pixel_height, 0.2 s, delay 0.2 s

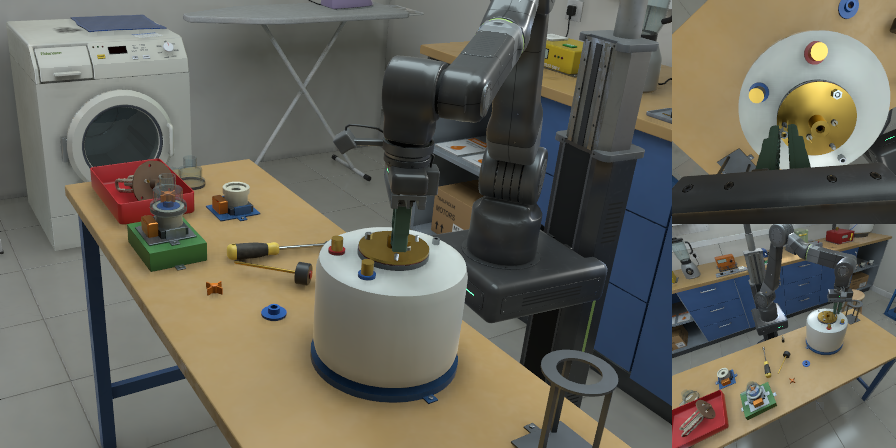R 115 469 978, 0 100 0, -2 0 100, 9. Camera 698, 2 42 91, 100 -5 0

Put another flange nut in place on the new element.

R396242225499451500491
